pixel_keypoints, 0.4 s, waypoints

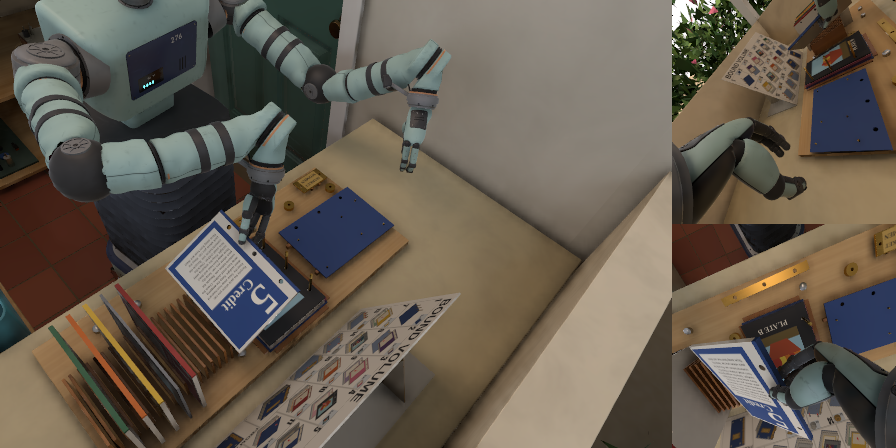R -164 29 832, -34 91 -25, 19 33 93, 1, tips 13 32 104, 20 45 105, 4 47 105. L 150 -143 1015, -10 61 78, 7 -78 62, 39, tips 12 -14 104, 18 -65 105, 4 -65 106. Base. Camera 858, 10 -61 -78

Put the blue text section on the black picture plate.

R459446600433507566434514557t504528485i496484492m501490495 L580336500t500500500i500500500m500500500 B500500500
